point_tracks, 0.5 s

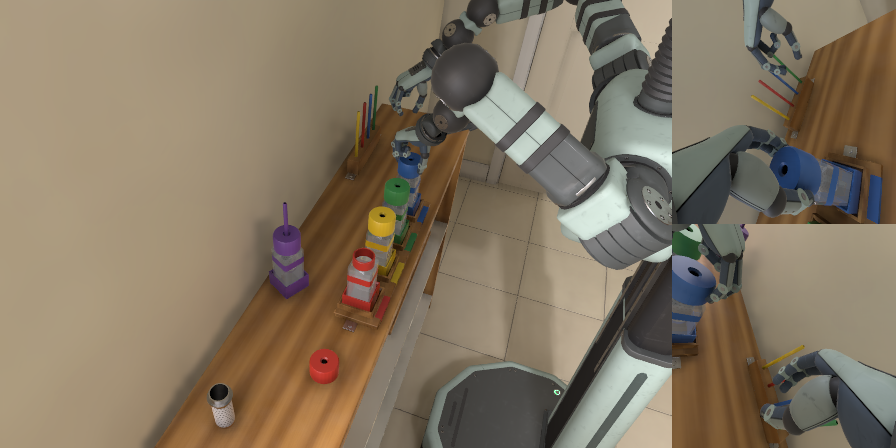R 174 -277 1333, -3 73 69, -99 8 -13, 24, tips 13 21 104, 20 58 105, 5 58 105, -8 34 55. L 164 -135 1217, -3 74 67, 60 55 -58, 45, tips 13 -10 105, 21 -68 105, 5 -68 105, -9 -34 50. Base. Camera 875, 2 -73 -68
0: (413.2, 62.5, 1.251)
1: (415.7, 108.0, 1.336)
2: (398.0, 109.0, 1.330)
3: (0.013, 0.021, 0.104)
4: (0.020, 0.058, 0.105)
5: (0.005, 0.058, 0.105)
6: (-0.008, 0.034, 0.055)
10: (416.5, 114.5, 1.136)
11: (419.7, 169.3, 1.198)
12: (399.6, 154.8, 1.236)
13: (0.013, -0.010, 0.105)
14: (0.021, -0.068, 0.105)
15: (0.005, -0.068, 0.105)
16: (-0.009, -0.034, 0.050)
base: (0.000, 0.000, 0.000)

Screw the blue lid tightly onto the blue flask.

0: (413.2, 62.5, 1.251)
1: (415.7, 108.0, 1.336)
2: (397.9, 109.0, 1.331)
6: (-0.008, 0.034, 0.056)
10: (416.6, 115.1, 1.136)
11: (404.7, 168.1, 1.201)
12: (413.6, 156.3, 1.234)
13: (0.015, -0.039, 0.097)
14: (0.019, -0.052, 0.103)
15: (0.005, -0.053, 0.101)
16: (-0.009, -0.035, 0.048)
